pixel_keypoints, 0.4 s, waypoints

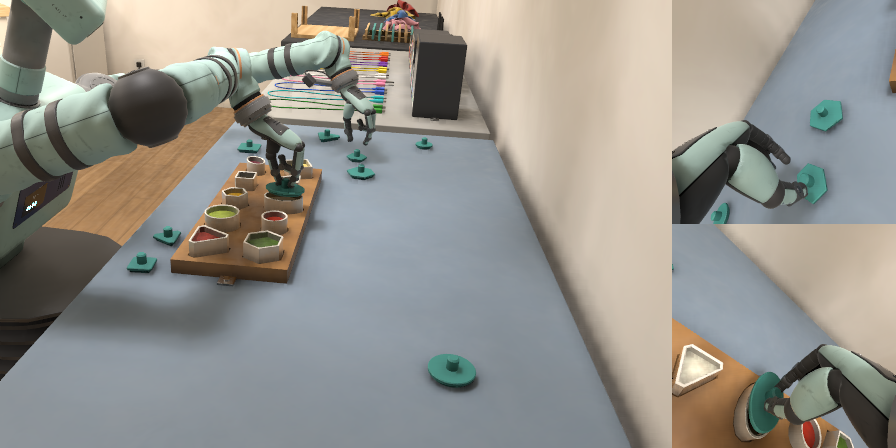R -88 -75 1069, -5 90 43, 95 18 -27, 3, tips 14 29 105, 13 51 106, 6 37 57. L 50 -191 1390, -5 91 42, -82 -28 49, 16, tips 13 -19 105, 13 -59 105, 5 -37 62. Base. Camera 463, 5 -91 -42

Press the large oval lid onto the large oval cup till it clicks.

R450332500443432499453434501t501506498i501495498m500500500 L524294501512370503529376500t500500500i500500500m500500500
